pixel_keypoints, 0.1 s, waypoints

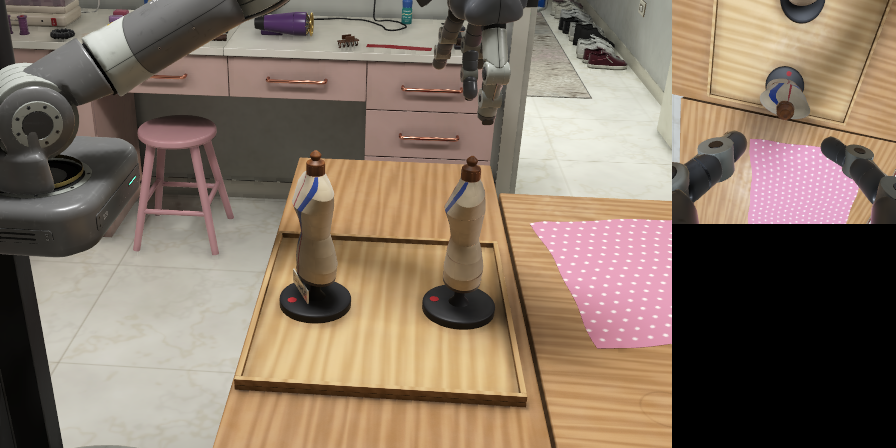R 195 -175 1140, -2 89 46, -9 -46 88, 70, tips 0 -47 176, 30 124 157, 0 46 178, -30 123 158. Camera 722, 1 -89 -46

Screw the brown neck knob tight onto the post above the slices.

R650170498650319496633287500t500501500i500500500m500501500r500502499
